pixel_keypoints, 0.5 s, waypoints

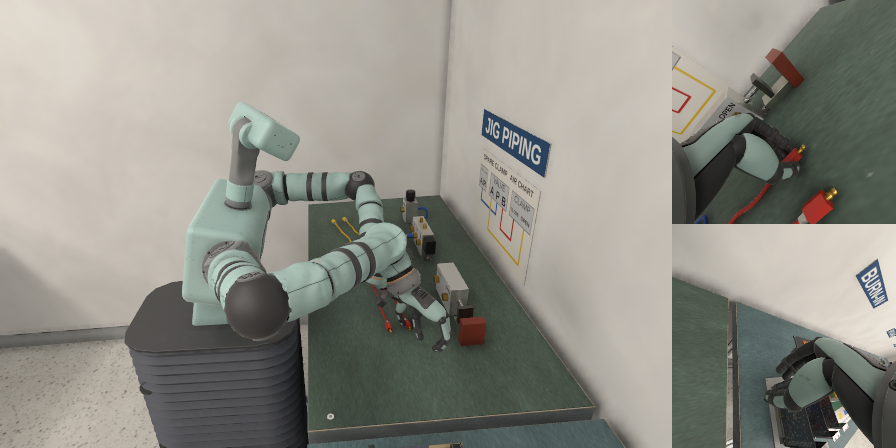R 179 222 812, 5 89 44, 75 26 -61, 25, tips 13 20 105, 17 58 105, 3 58 105. L 199 270 1164, 2 90 44, -99 7 -11, 12, tips 12 -27 104, 18 -51 107, 3 -52 105. Base. Camera 781, -5 -90 -44

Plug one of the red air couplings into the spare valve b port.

R595593501584664498601677502t500500500i500500500m500500501 L573587496566642497573641496t502482493i498518493m500506498 B500500500
